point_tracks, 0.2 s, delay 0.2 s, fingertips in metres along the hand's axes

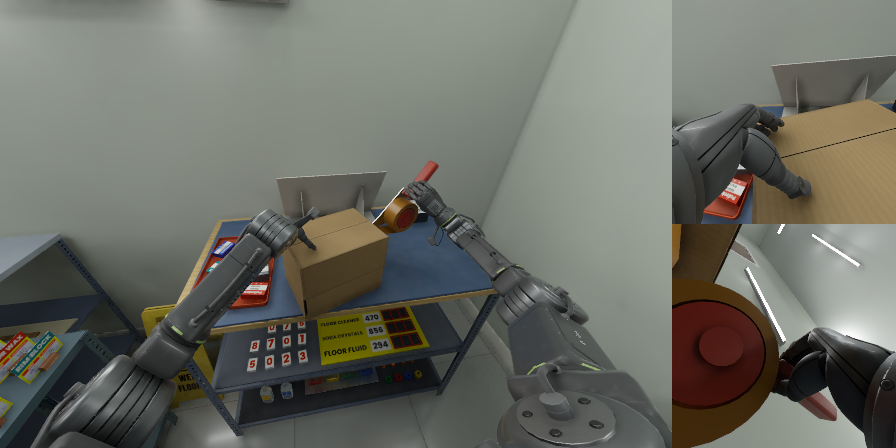R 240 -104 738, -34 -58 74, -65 -43 -63, 16, tips 10 23 105, 17 51 105, 3 53 105, -10 53 102, -23 52 91. L -84 34 612, 43 44 78, 57 54 -62, 81, tips 13 6 103, 18 -88 105, 3 -90 105, -11 -90 102, -23 -88 86. Base. Head -27 33. Camera 1443, 0 -84 -55
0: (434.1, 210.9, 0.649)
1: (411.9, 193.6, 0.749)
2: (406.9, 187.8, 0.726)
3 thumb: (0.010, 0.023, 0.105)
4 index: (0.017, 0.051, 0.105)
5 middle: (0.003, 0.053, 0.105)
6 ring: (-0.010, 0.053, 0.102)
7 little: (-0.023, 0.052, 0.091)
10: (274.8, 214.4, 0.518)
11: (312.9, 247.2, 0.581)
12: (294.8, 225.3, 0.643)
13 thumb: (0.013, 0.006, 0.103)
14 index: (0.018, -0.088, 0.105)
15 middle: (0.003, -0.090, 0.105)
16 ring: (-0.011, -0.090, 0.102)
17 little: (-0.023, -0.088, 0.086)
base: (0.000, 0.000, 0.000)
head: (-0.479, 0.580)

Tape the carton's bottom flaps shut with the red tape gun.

0: (431.7, 209.1, 0.641)
1: (408.5, 192.6, 0.740)
2: (406.9, 187.7, 0.727)
3 thumb: (0.015, 0.060, 0.086)
4 index: (0.017, 0.040, 0.100)
5 middle: (0.004, 0.048, 0.104)
6 ring: (-0.011, 0.049, 0.101)
7 little: (-0.022, 0.047, 0.090)
10: (274.9, 217.0, 0.524)
11: (313.0, 249.2, 0.585)
12: (295.0, 227.8, 0.648)
13 thumb: (0.007, 0.005, 0.103)
14 index: (0.017, -0.089, 0.104)
16 ring: (-0.014, -0.083, 0.105)
